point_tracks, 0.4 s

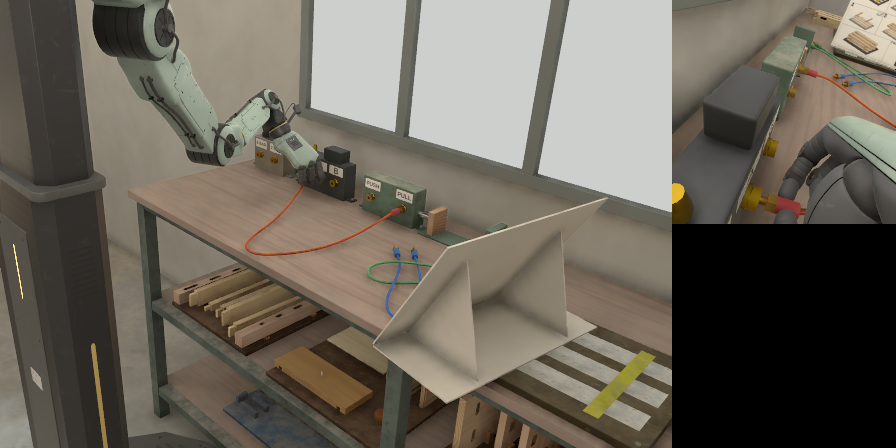R -73 -119 1884, 15 77 62, 64 40 -65, 1, tips 20 41 128, 26 68 131, 8 55 75, -14 52 67. Base. Camera 694, 5 -91 -40
0: (302.4, 147.5, 1.810)
1: (307.7, 180.9, 1.891)
2: (312.1, 183.4, 1.878)
3: (0.020, 0.041, 0.128)
4: (0.026, 0.068, 0.131)
5: (0.008, 0.055, 0.075)
6: (-0.014, 0.052, 0.067)
base: (0.000, 0.000, 0.000)

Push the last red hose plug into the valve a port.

0: (303.7, 146.9, 1.815)
1: (309.1, 180.3, 1.896)
2: (313.3, 182.7, 1.883)
3: (0.025, 0.062, 0.117)
4: (0.029, 0.046, 0.116)
